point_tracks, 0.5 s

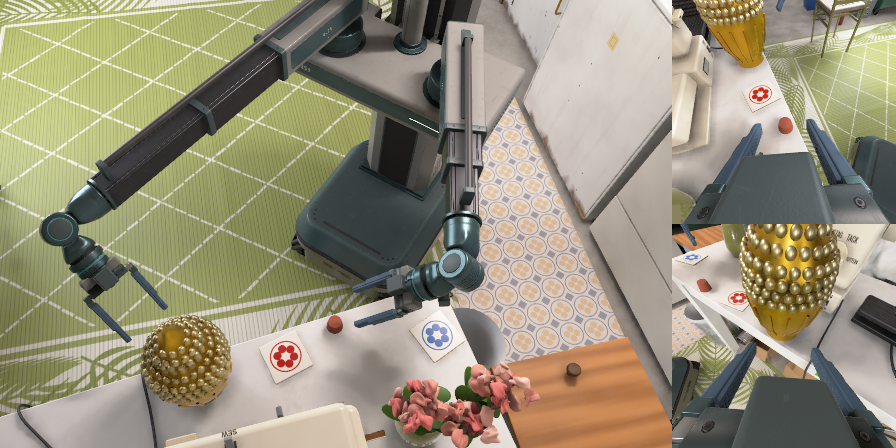R -386 193 1093, 56 77 31, -66 64 -39, 80. L 49 169 1123, -75 35 56, -3 -86 50, 65. Camera 1170, 2 -51 -86
0: (101.5, 275.1, 1.057)
1: (162.5, 301.8, 1.113)
2: (122.7, 337.2, 1.074)
10: (406.8, 288.0, 1.057)
11: (357.7, 285.8, 1.145)
12: (360.1, 324.5, 1.102)

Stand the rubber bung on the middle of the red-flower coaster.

0: (111.7, 286.8, 1.106)
1: (169.6, 311.8, 1.162)
2: (131.9, 346.0, 1.123)
10: (403.2, 299.0, 1.106)
11: (356.4, 296.0, 1.194)
12: (358.6, 333.4, 1.151)
